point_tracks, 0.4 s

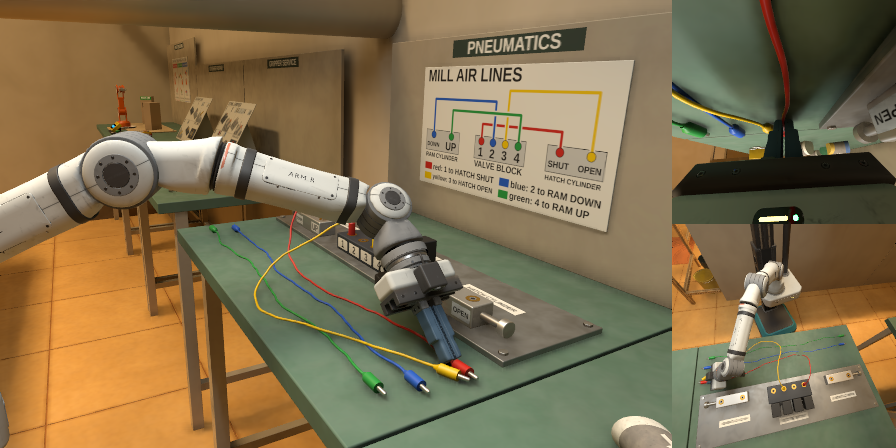R 149 171 662, 35 85 -40, 87 -14 47, 2. Camera 362, 1 -96 -27
0: (410.2, 271.1, 0.710)
1: (440.4, 353.3, 0.657)
2: (453.3, 349.0, 0.667)

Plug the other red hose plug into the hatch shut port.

0: (410.3, 271.3, 0.710)
1: (439.3, 353.9, 0.656)
2: (454.5, 348.7, 0.669)
